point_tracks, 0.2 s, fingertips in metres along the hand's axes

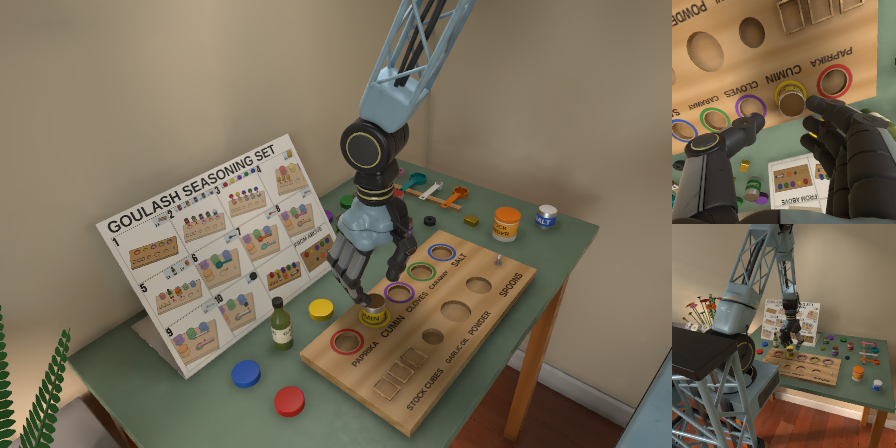R 71 99 873, 5 82 58, -89 30 -35, 51, tips 0 -38 176, 30 37 178, 0 36 178, -30 37 178. Camera 686, -5 -82 -58
0: (374.0, 224.0, 0.804)
1: (390.6, 271.1, 0.886)
2: (356.8, 284.4, 0.861)
3 thumb: (0.000, -0.038, 0.176)
4 index: (0.030, 0.037, 0.178)
5 middle: (0.000, 0.036, 0.178)
6 ring: (-0.030, 0.037, 0.178)

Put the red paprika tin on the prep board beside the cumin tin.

0: (377.7, 202.2, 0.844)
1: (393.6, 249.4, 0.925)
2: (360.7, 261.2, 0.901)
3 thumb: (0.000, -0.039, 0.176)
